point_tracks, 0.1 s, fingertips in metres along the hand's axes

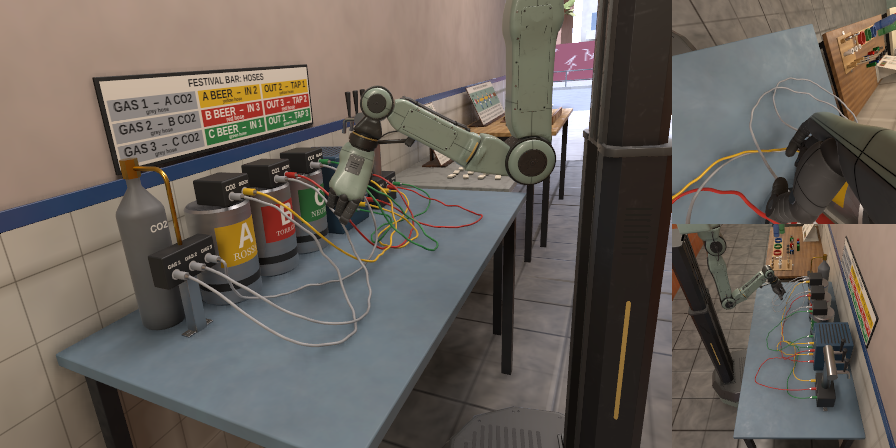R 31 -33 1115, -14 56 82, -34 75 -57, 23, tips 22 27 129, 22 85 130, 8 53 90, -13 48 80. Base. Camera 1309, -9 -95 -31
0: (357.1, 177.0, 1.017)
1: (350.8, 202.6, 1.127)
2: (345.0, 215.7, 1.103)
3 thumb: (0.022, 0.027, 0.129)
4 index: (0.022, 0.085, 0.130)
5 middle: (0.008, 0.053, 0.090)
6 ring: (-0.013, 0.048, 0.080)
base: (0.000, 0.000, 0.000)

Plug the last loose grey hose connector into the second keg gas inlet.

0: (362.2, 181.5, 1.015)
1: (355.4, 206.8, 1.125)
2: (349.7, 220.0, 1.101)
4 index: (0.023, 0.085, 0.130)
5 middle: (0.008, 0.052, 0.089)
6 ring: (-0.013, 0.048, 0.079)
